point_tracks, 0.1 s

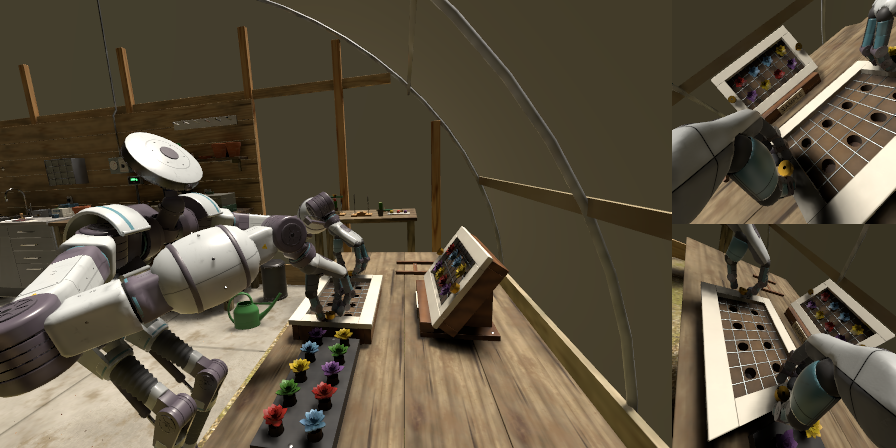R -17 221 808, 6 98 17, 84 -14 52, 30, tips 20 33 153, 34 83 154, 9 83 153. L 50 159 1118, 6 98 17, -90 -2 43, 27, tips 22 -35 153, 34 -82 154, 8 -83 155. Base. Camera 445, -6 -98 -18
0: (325.2, 264.1, 0.788)
1: (319.8, 312.0, 0.795)
2: (336.5, 306.5, 0.821)
3: (0.020, 0.033, 0.153)
4: (0.034, 0.083, 0.154)
5: (0.009, 0.083, 0.153)
10: (347.4, 234.9, 1.098)
11: (343.0, 267.4, 1.129)
12: (355.3, 268.5, 1.108)
13: (0.022, -0.035, 0.153)
14: (0.034, -0.082, 0.154)
15: (0.008, -0.083, 0.155)
base: (0.000, 0.000, 0.000)

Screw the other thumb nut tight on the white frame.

0: (326.0, 264.3, 0.786)
1: (323.0, 313.1, 0.788)
2: (334.6, 305.7, 0.826)
3: (0.021, 0.035, 0.153)
4: (0.034, 0.082, 0.154)
5: (0.009, 0.084, 0.154)
10: (347.4, 235.0, 1.096)
11: (342.8, 268.3, 1.119)
12: (355.8, 267.8, 1.115)
13: (0.022, -0.036, 0.154)
15: (0.009, -0.081, 0.155)
